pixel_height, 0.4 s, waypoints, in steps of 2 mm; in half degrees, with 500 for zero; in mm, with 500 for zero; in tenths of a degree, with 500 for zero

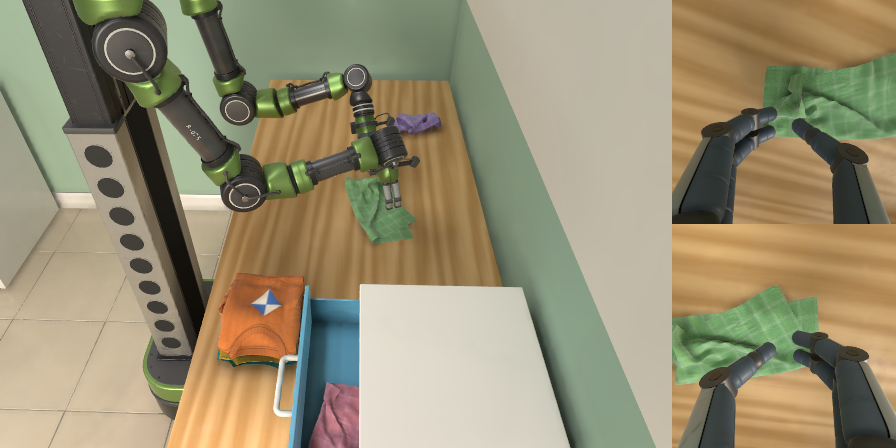R 137 891 1069, 16 99 1, 15 -1 -99, 18, tips 0 -18 145, 12 17 146, -12 17 146. L 85 888 1252, 10 100 0, 15 -2 -99, 17, tips 0 17 145, 12 -16 146, -12 -16 146. Base. Camera 1765, -1 67 74, 100 1 0

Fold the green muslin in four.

R408199426504496485501t500499500i500500500m500500500 L367159438500500500499t500500500i500500500m500500500 B500500500
